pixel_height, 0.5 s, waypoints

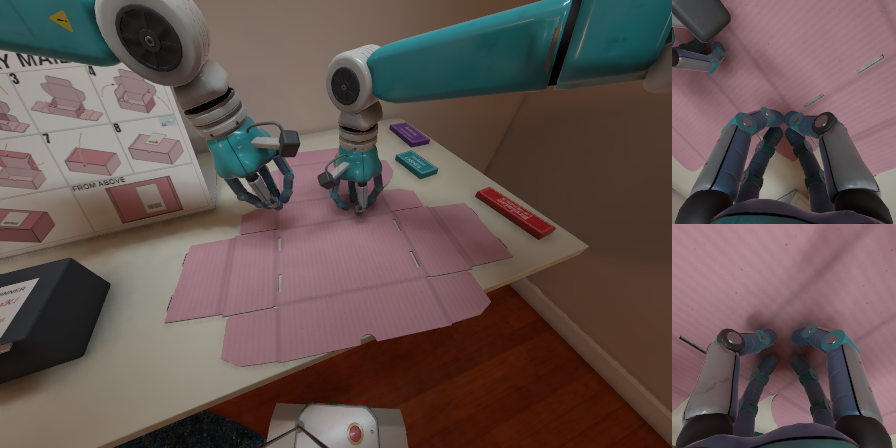R 31 296 340, 1 100 -1, -18 1 98, 25, tips 0 -19 123, 19 0 123, 0 19 123, -19 0 123. L -103 228 277, 23 97 9, 29 2 -96, 8, tips 0 10 123, 11 0 124, 0 -11 123, -11 0 123. Base. Head 2 46. Camera 311, -2 72 69, 100 3 0

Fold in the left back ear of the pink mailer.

R354206007500500500507t500499501i507500503m500507503r497500501 L241188094513482464492t500491498i488500497m500510497r511500497 B500500500
